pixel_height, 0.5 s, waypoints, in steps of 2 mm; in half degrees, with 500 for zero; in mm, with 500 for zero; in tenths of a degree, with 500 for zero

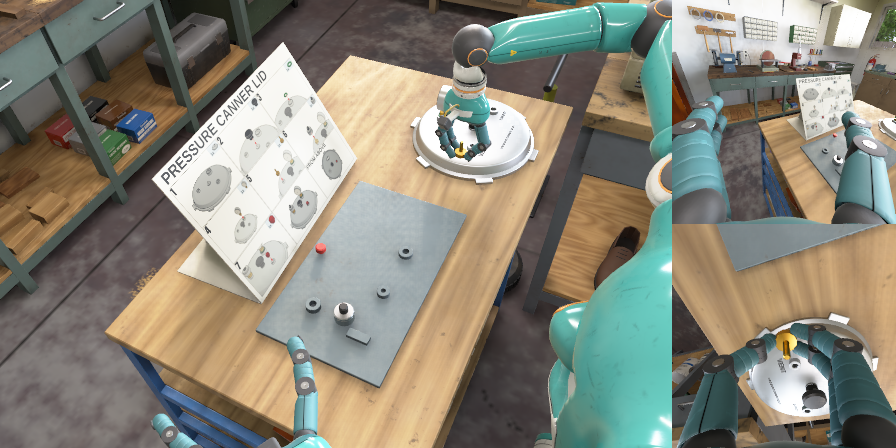R 200 771 863, 1 100 0, -76 1 64, 15, tips 0 -16 145, 12 15 146, -12 16 146. L -138 527 251, -56 7 83, 83 -2 56, 126, tips 0 75 145, 12 -74 147, -12 -74 147. Base. Camera 1709, -5 75 66, 100 7 0

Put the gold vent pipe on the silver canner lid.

R476126471501500500485t500514493i500487495m500487495 L234389591500500500500 B500500500
